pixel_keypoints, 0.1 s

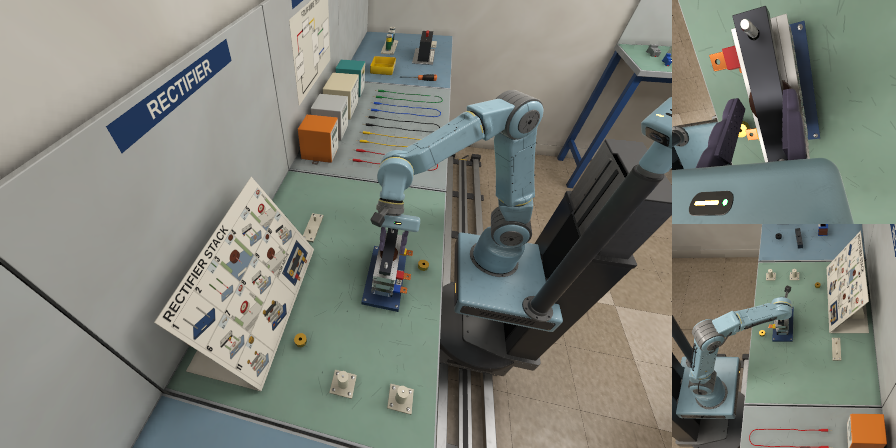R 125 57 861, -12 97 23, -97 -16 20, 41. Base. Camera 1684, -3 -69 -73

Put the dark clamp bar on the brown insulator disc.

R554459499559530499533523501 B500500500
